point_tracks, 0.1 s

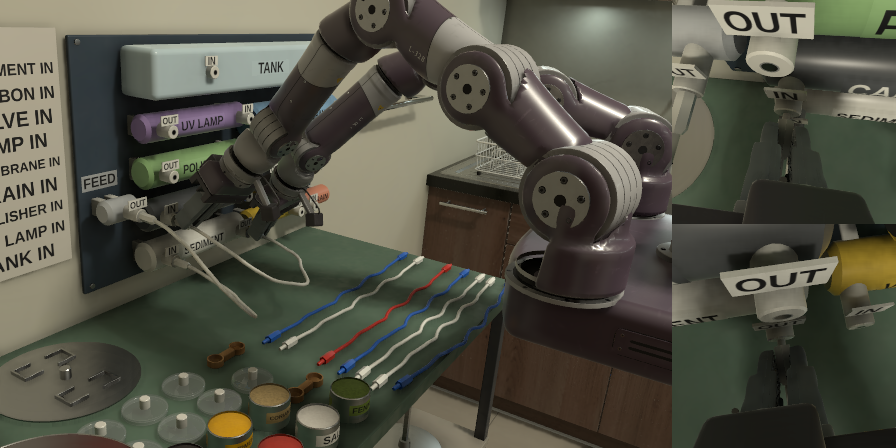R -150 12 1266, -46 64 62, 54 -35 77, 11. L -245 -8 1086, -69 60 41, 50 -1 87, 11. Base. Camera 1398, 6 -95 -32
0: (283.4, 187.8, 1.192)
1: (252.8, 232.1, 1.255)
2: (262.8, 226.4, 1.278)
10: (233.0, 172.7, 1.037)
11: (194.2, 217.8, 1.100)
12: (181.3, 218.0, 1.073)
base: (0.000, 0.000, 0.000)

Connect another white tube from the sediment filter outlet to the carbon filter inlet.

0: (278.8, 186.2, 1.197)
1: (250.6, 229.8, 1.263)
2: (257.0, 226.1, 1.278)
10: (227.1, 168.9, 1.042)
11: (187.0, 215.2, 1.099)
12: (178.6, 215.2, 1.081)
